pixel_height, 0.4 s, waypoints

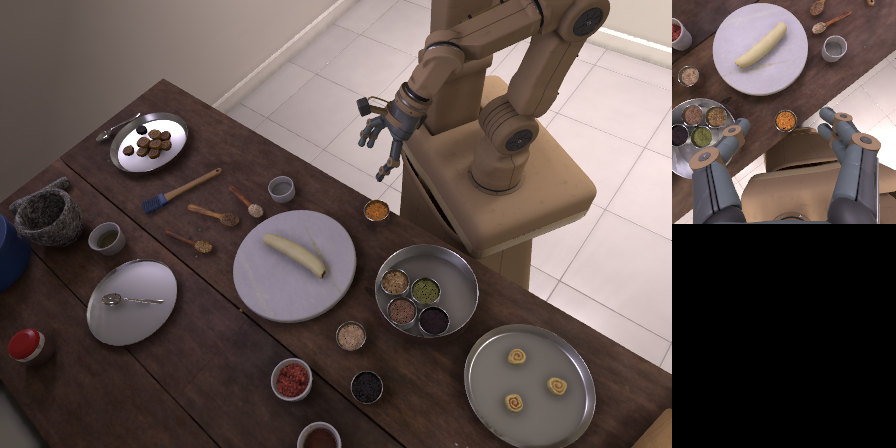R -16 672 577, -53 84 -14, -25 0 97, 71, tips 0 -43 122, 10 42 123, -10 42 123. Camera 874, -11 83 54, 99 13 0

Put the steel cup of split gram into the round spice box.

R376189103500500500501t500501501i500500500m500500500
